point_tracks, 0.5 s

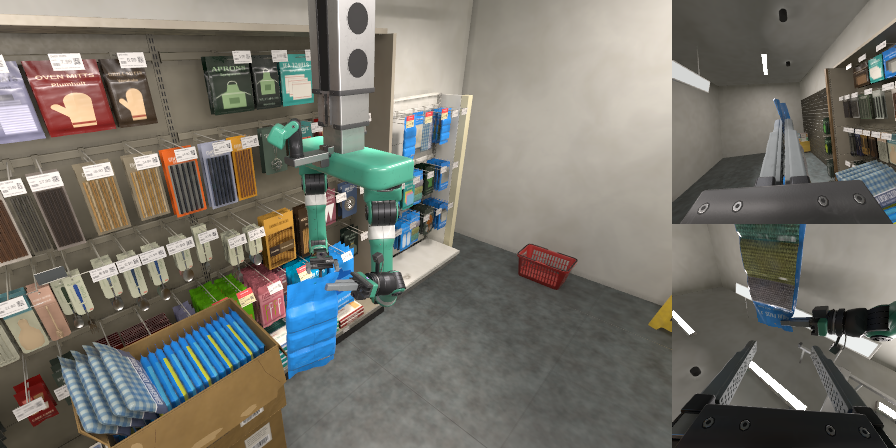R -42 147 1111, 8 8 -99, 99 -7 8, 80. L -19 160 888, -79 -8 -60, -54 -35 76, 2. Base. Camera 1940, -3 -90 -44
0: (320.5, 261.3, 1.230)
1: (306.4, 269.5, 1.107)
2: (337.3, 267.2, 1.115)
10: (362.1, 283.5, 0.961)
11: (325.4, 282.8, 0.897)
12: (329.8, 286.9, 0.880)
base: (0.000, 0.000, 0.000)

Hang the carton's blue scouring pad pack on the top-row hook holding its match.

0: (320.6, 261.3, 1.231)
1: (306.6, 269.5, 1.108)
2: (337.5, 267.2, 1.116)
10: (362.3, 283.4, 0.961)
11: (325.7, 282.9, 0.896)
12: (329.9, 286.7, 0.881)
base: (-0.085, 0.024, 0.235)
